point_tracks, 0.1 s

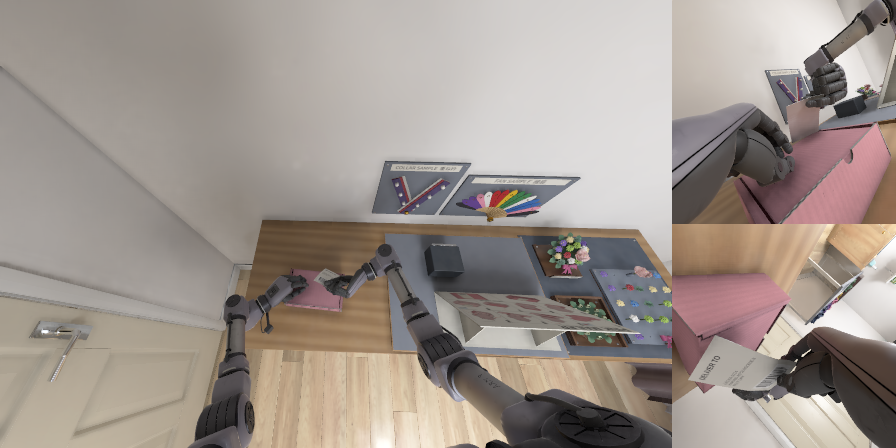R -31 207 797, -98 -15 13, -18 96 -20, 0, tips 15 51 122, 22 60 124, 5 45 63, -12 43 56, -28 40 51. L -125 242 857, 65 7 76, -43 85 29, 4, tips 17 -41 122, 22 -60 125, 5 -60 125, -11 -40 66, -27 -38 60. Base. Camera 1722, 0 -49 -87
0: (359.9, 287.5, 0.781)
1: (326.9, 278.2, 0.799)
2: (325.8, 283.9, 0.795)
3: (0.015, 0.051, 0.122)
4: (0.022, 0.060, 0.124)
5: (0.005, 0.045, 0.063)
6: (-0.012, 0.043, 0.056)
7: (-0.028, 0.040, 0.051)
10: (275.7, 291.3, 0.766)
11: (301.1, 288.7, 0.860)
12: (303.6, 283.8, 0.853)
13: (0.017, -0.041, 0.122)
14: (0.022, -0.060, 0.125)
15: (0.005, -0.060, 0.125)
16: (-0.011, -0.040, 0.066)
17: (-0.027, -0.038, 0.060)
base: (0.000, 0.000, 0.000)

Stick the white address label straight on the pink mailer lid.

0: (361.2, 284.9, 0.777)
1: (328.0, 275.6, 0.794)
2: (326.9, 281.3, 0.790)
3: (0.017, 0.059, 0.119)
4: (0.021, 0.051, 0.121)
10: (276.4, 291.6, 0.768)
11: (301.0, 290.4, 0.864)
12: (304.9, 282.6, 0.853)
13: (0.013, -0.026, 0.126)
14: (0.021, -0.061, 0.125)
16: (-0.012, -0.040, 0.066)
17: (-0.027, -0.037, 0.059)
